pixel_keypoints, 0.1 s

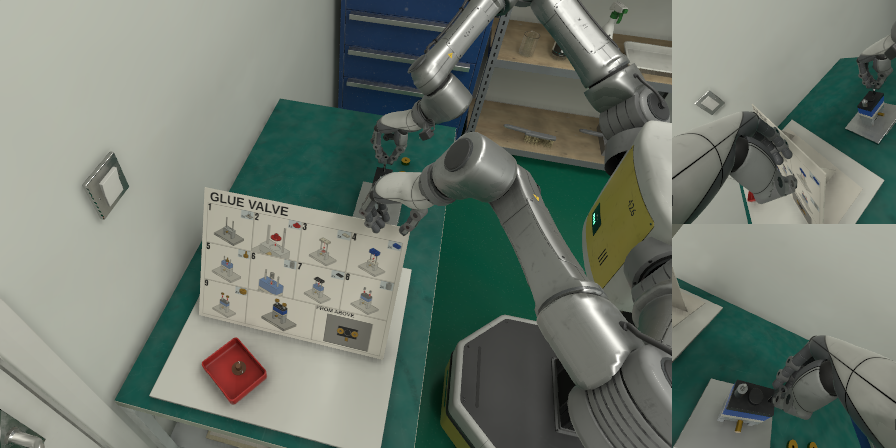R 126 -166 1178, -7 66 74, -85 -42 30, 5, tips 17 39 134, 26 59 136, 6 61 135, -11 47 60. L 104 -1 847, -2 65 76, 86 41 -32, 24, tips 15 -30 134, 25 -71 135, 6 -71 135, -11 -72 131. Base. Camera 963, 2 -64 -77

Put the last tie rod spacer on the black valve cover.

R557343504551404505546401503t500511496i498492497m500495498r500500500 L565425500567504501547491499t500500500i500500500r500501500 B500500500
